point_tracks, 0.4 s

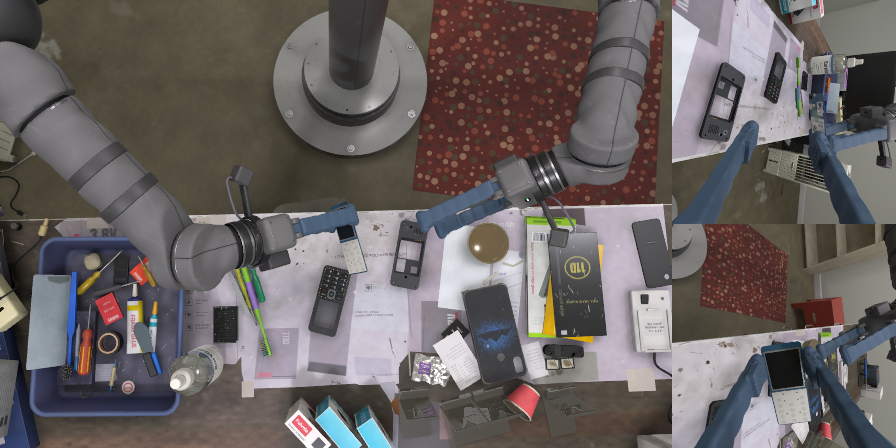R 2 -7 767, 74 -19 64, 61 -20 -77, 42. L 161 -1 772, -81 40 43, -53 -15 -84, 60. Camera 901, 1 -12 -99
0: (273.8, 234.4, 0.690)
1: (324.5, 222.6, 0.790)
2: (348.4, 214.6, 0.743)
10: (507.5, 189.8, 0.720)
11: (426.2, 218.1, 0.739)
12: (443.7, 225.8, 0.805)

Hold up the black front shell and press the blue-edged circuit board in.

0: (310.0, 231.3, 0.704)
1: (381.3, 203.3, 0.743)
2: (387.3, 197.5, 0.696)
10: (517.0, 187.0, 0.722)
11: (449.6, 215.7, 0.680)
12: (439.1, 222.6, 0.759)
